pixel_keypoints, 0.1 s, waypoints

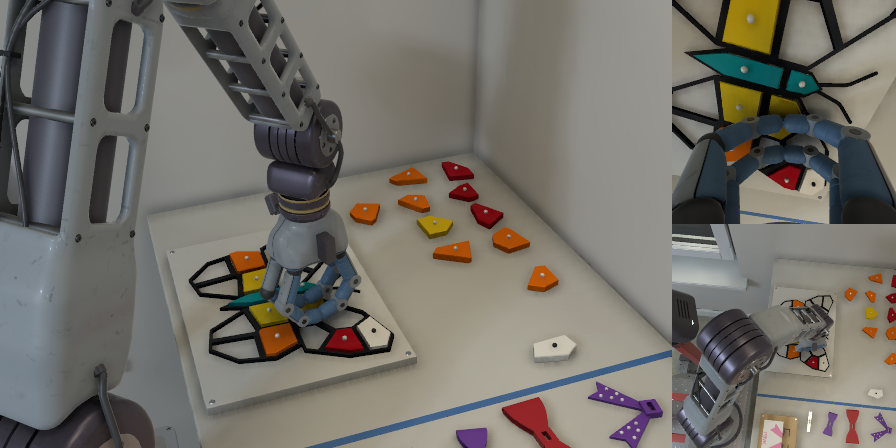R -29 111 1058, 5 85 52, 84 -32 45, 0, tips 18 -8 130, 18 8 130, -18 6 130, -18 -6 130. Base. Camera 1468, -5 -85 -52

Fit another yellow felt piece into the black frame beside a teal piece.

R470513503469640501485629503t500503498i500496498m500496498r500505497
